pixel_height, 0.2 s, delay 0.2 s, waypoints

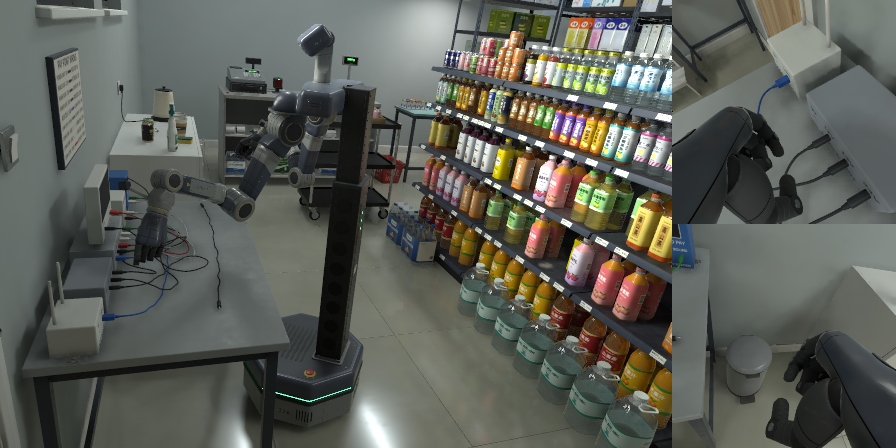R -360 592 2162, -9 94 -33, -97 0 25, 10, tips 17 29 106, 18 65 108, 7 44 74, -10 40 66, -22 39 60. L -490 645 1209, -33 94 8, -22 -16 96, 11, tips 17 -28 106, 17 -66 108, 6 -43 74, -10 -40 66, -21 -39 59. Base. Camera 752, 4 37 93, 99 -10 0

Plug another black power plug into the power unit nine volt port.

R244160159500500500501t500499500i500501500m500500500r500500500l500500499 L141243139499510501501t500501500i500501500m500500500r500500500l500500500 B500500500
